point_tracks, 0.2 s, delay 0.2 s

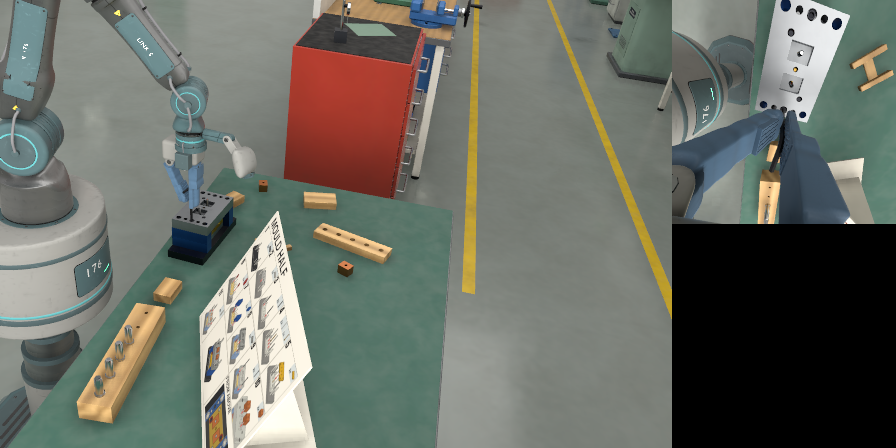R -331 -53 1477, -10 86 51, 95 22 -20, 4. Base. Camera 924, 11 -84 -53
0: (189.9, 152.2, 1.416)
1: (186.1, 198.8, 1.479)
2: (195.5, 201.0, 1.475)
base: (0.000, 0.000, 0.000)

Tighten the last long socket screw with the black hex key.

0: (189.7, 152.2, 1.416)
1: (187.3, 198.5, 1.481)
2: (194.2, 201.2, 1.474)
